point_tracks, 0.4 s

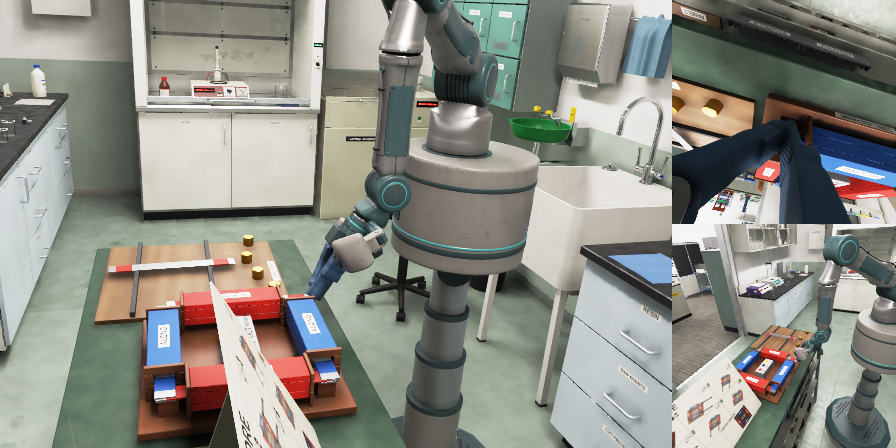R -41 134 1183, -57 81 15, 26 35 -90, 0. Base. Camera 1492, 6 -94 -35
0: (348.9, 241.7, 1.166)
1: (313.3, 288.1, 1.192)
2: (315.7, 292.7, 1.174)
base: (0.000, 0.000, 0.000)

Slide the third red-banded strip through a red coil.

0: (351.8, 249.4, 1.173)
1: (307.8, 289.5, 1.190)
2: (310.1, 294.1, 1.172)
